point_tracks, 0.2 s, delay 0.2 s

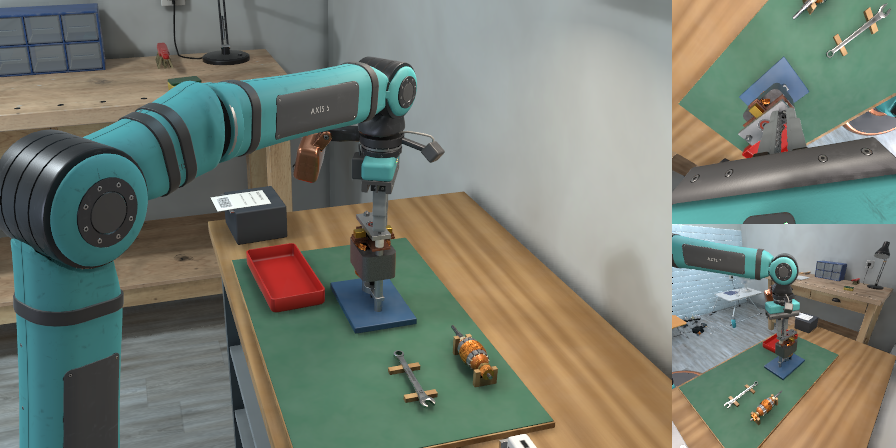R 72 -4 1255, 1 90 43, -18 42 -89, 9. Camera 728, -1 -90 -43
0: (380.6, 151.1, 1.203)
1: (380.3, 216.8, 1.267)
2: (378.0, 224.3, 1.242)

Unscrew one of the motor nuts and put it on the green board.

0: (381.3, 147.5, 1.200)
1: (380.5, 214.7, 1.261)
2: (379.0, 219.8, 1.243)
